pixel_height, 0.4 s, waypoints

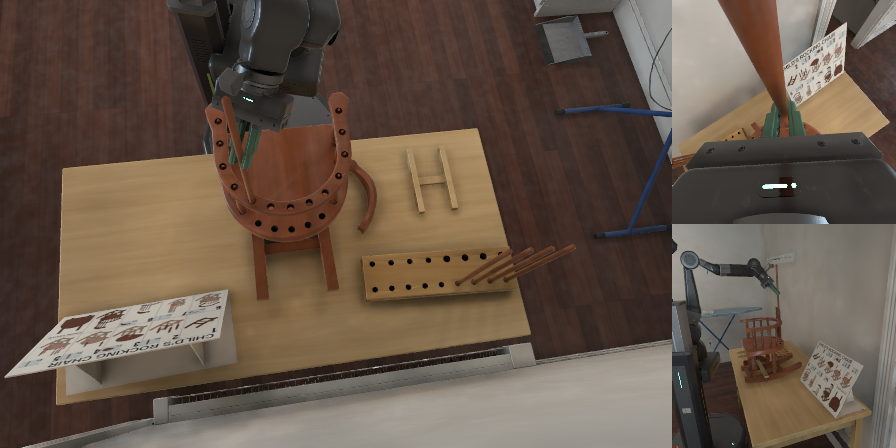R -103 715 342, -24 75 -61, -93 0 37, 11. Base. Camera 1303, 7 95 31, 100 -7 0

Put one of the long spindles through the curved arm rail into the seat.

R246181490500500500489 B500500500
